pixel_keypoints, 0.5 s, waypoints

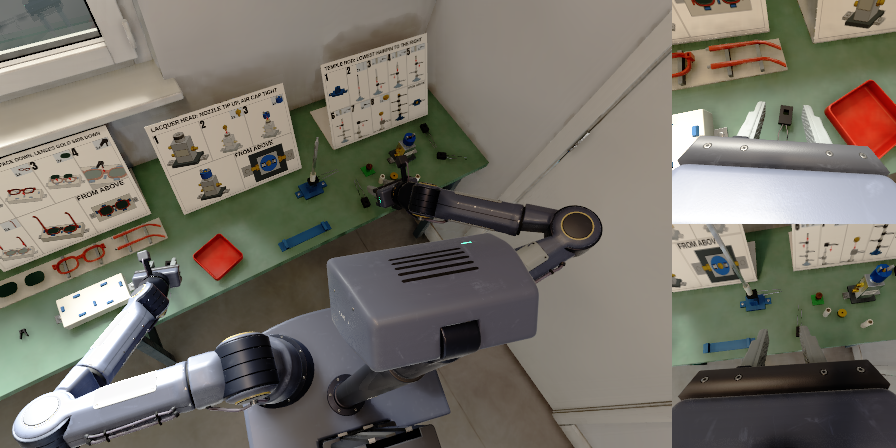R 121 -106 1176, -39 -22 89, 88 -36 30, 42. L -493 114 1187, -23 -31 92, 97 -14 20, 49. Base. Camera 1949, 11 -44 -89

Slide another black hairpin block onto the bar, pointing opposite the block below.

R565453498533448498552437498 L325586540343557535322560539 B500500500
